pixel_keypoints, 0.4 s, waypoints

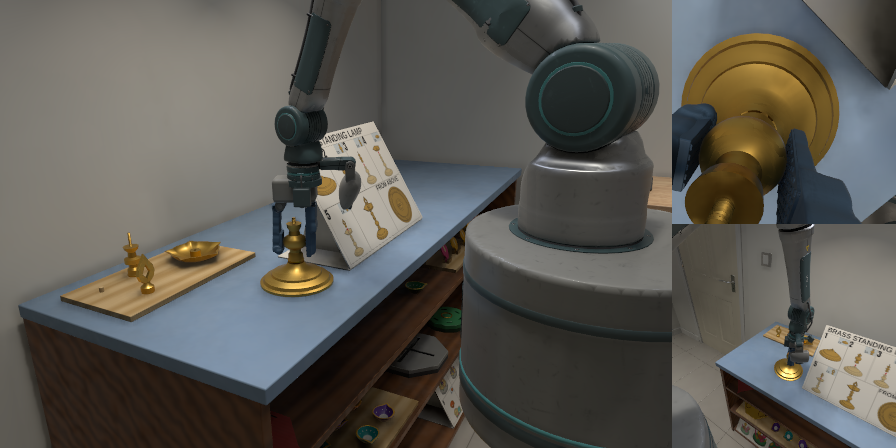R -58 50 1079, 3 95 31, 100 0 -7, 47. Base. Camera 439, -3 -95 -30

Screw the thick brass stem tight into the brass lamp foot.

R462453483457535503472548462 B500500500
